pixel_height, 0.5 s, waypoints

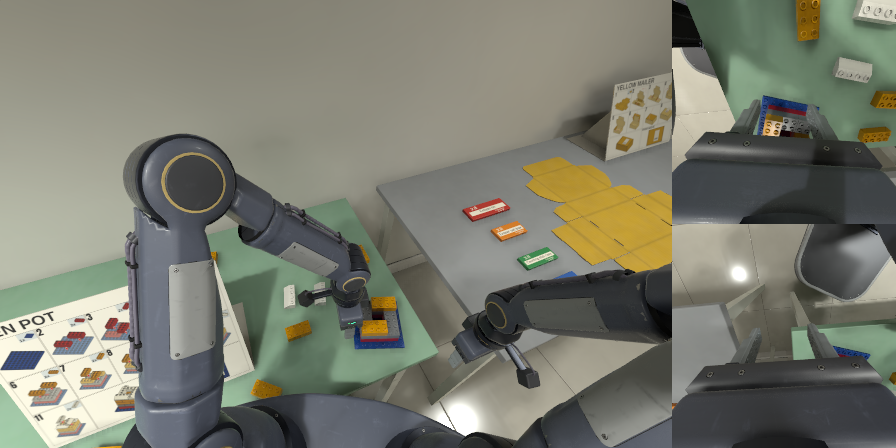R 291 664 211, 0 100 0, -93 -1 -36, 66. L 23 666 295, 0 100 0, -17 0 99, 66. Base. Camera 759, 0 74 67, 100 0 0

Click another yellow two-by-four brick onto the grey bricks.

R467354095 L304321053500476501500 B500500500
